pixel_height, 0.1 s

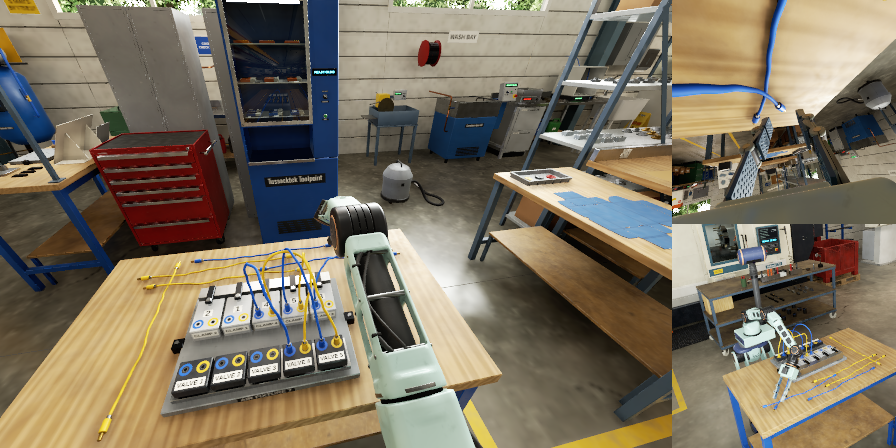R 139 609 806, 60 69 41, -56 -1 83, 44. Base. Head -12 33. Camera 670, 0 55 83, 100 0 0

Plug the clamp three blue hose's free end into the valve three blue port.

R371240057499497501500
